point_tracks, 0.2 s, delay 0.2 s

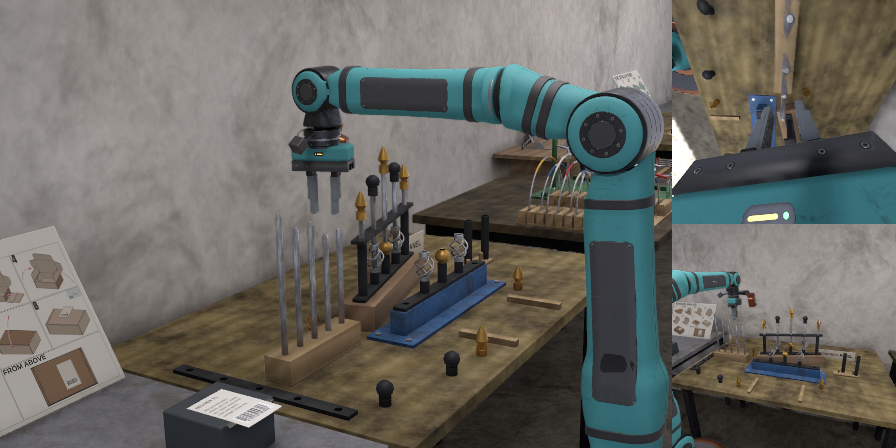R -21 -32 1647, 3 97 24, -95 -4 30, 30. Base. Camera 1410, -3 -97 -23
0: (321.5, 143.9, 1.618)
1: (336.4, 206.5, 1.639)
2: (311.4, 205.6, 1.654)
base: (0.000, 0.000, 0.000)

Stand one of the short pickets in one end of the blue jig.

0: (321.0, 154.9, 1.623)
1: (335.6, 217.3, 1.644)
2: (310.8, 216.1, 1.659)
